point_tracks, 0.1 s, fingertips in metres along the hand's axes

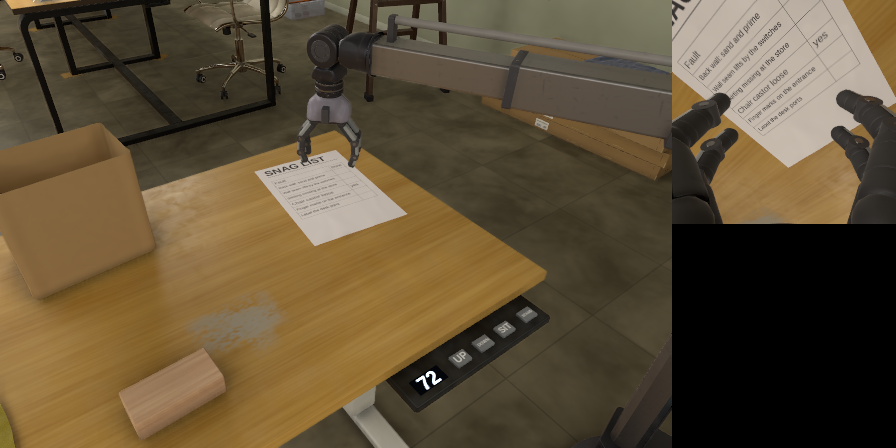R -15 -156 1151, -1 79 61, 98 12 -14, 91, tips 18 -54 147, 18 53 147, -18 53 147, -18 -53 147. Camera 1515, 1 -79 -61
0: (328.4, 104.8, 1.078)
1: (304.5, 151.9, 1.158)
2: (352.7, 156.6, 1.143)
3 thumb: (0.018, -0.054, 0.147)
4 index: (0.018, 0.053, 0.147)
5 middle: (-0.018, 0.053, 0.147)
6 ring: (-0.018, -0.053, 0.147)

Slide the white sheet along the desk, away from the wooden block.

0: (328.4, 117.1, 1.095)
1: (304.7, 162.7, 1.176)
2: (352.4, 167.5, 1.160)
4 index: (0.018, 0.054, 0.147)
5 middle: (-0.018, 0.054, 0.147)
6 ring: (-0.018, -0.054, 0.147)
